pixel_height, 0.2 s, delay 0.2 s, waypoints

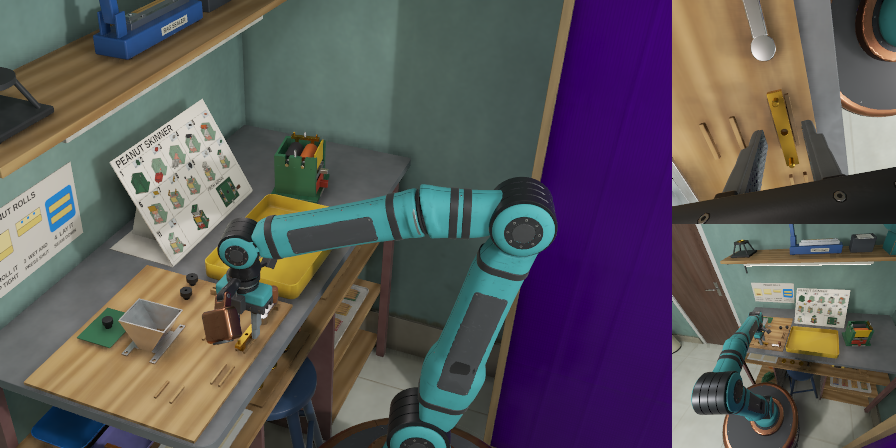R -168 1096 1290, 0 100 0, 93 0 -37, 36. Base. Camera 1146, 1 54 84, 100 -2 0

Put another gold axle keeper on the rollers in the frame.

R245331041500502500499 B501500500
